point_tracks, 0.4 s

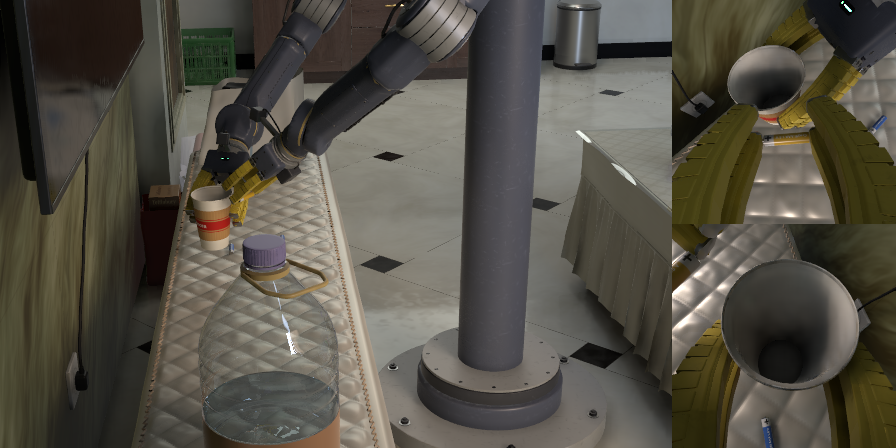R -247 -13 2010, -17 84 -52, -98 -7 21, 71. L -187 -70 1959, -62 45 65, 58 -30 76, 41. Camera 821, -1 -93 -36
0: (226.3, 168.9, 2.073)
1: (234.3, 218.2, 2.000)
2: (191.7, 215.2, 2.019)
10: (275.6, 157.7, 1.881)
11: (250.2, 183.3, 1.982)
12: (230.1, 191.7, 1.936)

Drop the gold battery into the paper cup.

0: (226.3, 168.8, 2.072)
1: (233.8, 218.0, 2.001)
2: (192.2, 215.1, 2.019)
10: (238.9, 146.7, 1.873)
11: (223.0, 171.9, 1.981)
12: (201.6, 177.8, 1.948)
